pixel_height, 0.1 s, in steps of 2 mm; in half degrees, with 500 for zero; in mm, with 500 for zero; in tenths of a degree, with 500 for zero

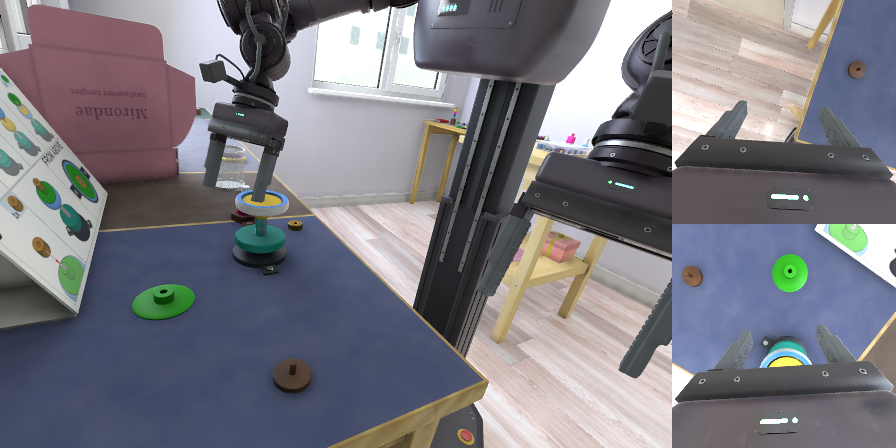R -139 179 509, -15 94 -31, -90 0 43, 85. L 195 153 219, -29 93 -24, -64 0 77, 96. Base. Camera 1173, 5 40 92, 99 -12 0

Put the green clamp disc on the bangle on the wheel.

R209206485499501501463 L553314510500500500500 B500500500
